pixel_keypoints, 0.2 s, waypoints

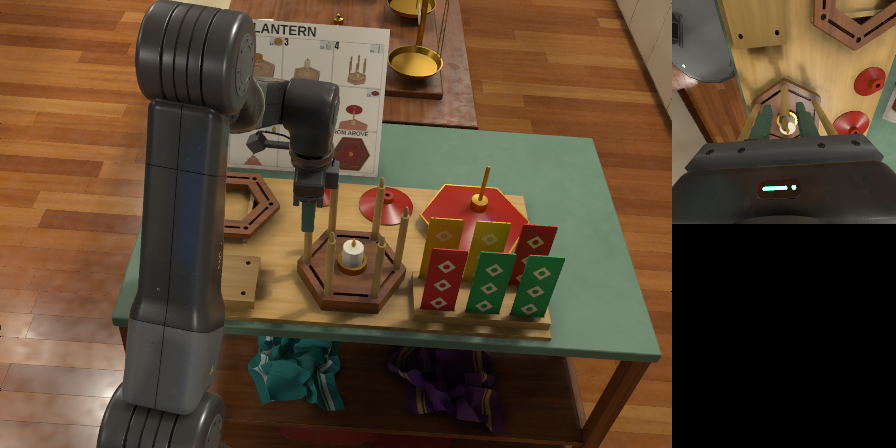R -46 -14 1256, -6 71 71, 4 -70 71, 34. Base. Camera 1039, 6 -70 -71

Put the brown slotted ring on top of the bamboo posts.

R474404500471503500473470500 B500500500
